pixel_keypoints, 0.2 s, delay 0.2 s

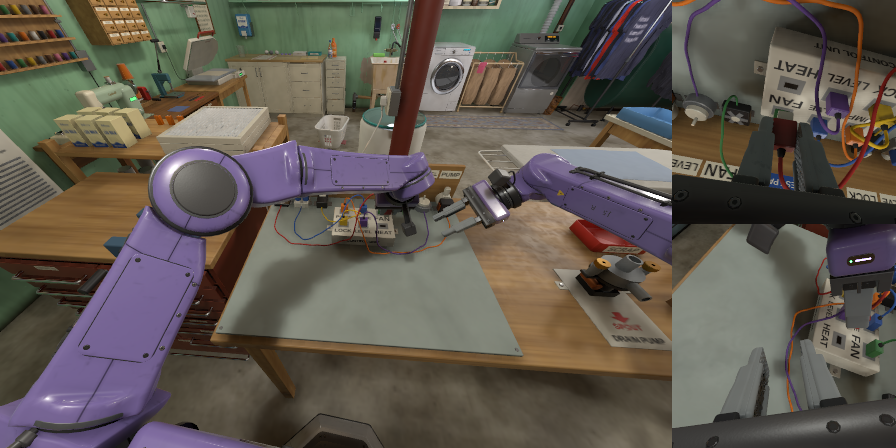R 260 2 544, -78 47 40, -32 -86 40, 33. L 146 -41 625, 4 24 97, -100 0 4, 23. Base. Camera 524, 0 -73 -69

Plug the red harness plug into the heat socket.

R658462499 L556475567544491555552492557 B500500500
